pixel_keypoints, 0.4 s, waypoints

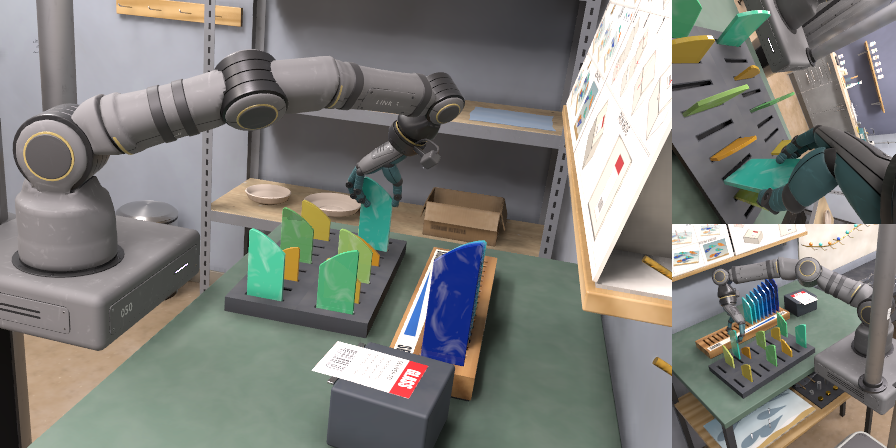R 72 -41 1228, 10 79 60, -98 -3 19, 42, tips 14 11 105, 17 58 104, 3 73 106. Base. Camera 498, 8 -94 -34

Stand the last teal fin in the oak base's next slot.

R553371496576467484551462494t498515498i500500500m501485498 B500500500
